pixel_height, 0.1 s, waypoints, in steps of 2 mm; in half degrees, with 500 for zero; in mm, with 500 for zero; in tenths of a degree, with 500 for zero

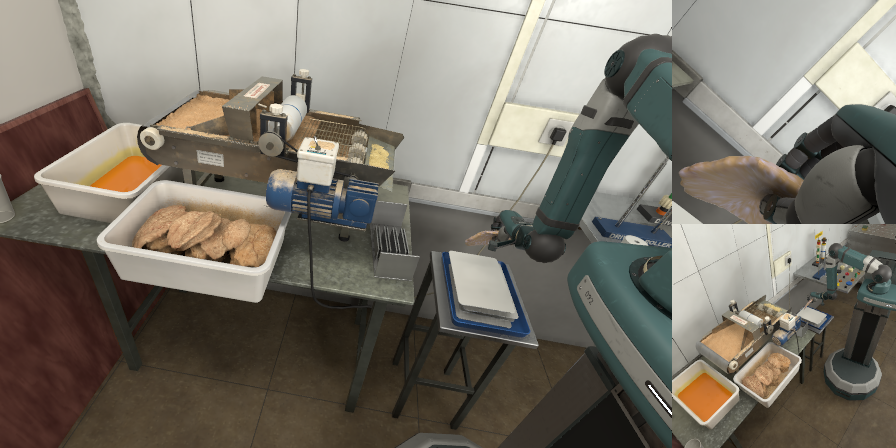R 518 586 787, 8 89 45, 13 -45 88, 6, tips 16 40 122, 20 61 124, 4 60 124. Base. Camera 1465, 7 60 79, 99 -12 0

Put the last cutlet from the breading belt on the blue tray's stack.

R491262395501501500494t501507498i500494498m500498499 B501500500
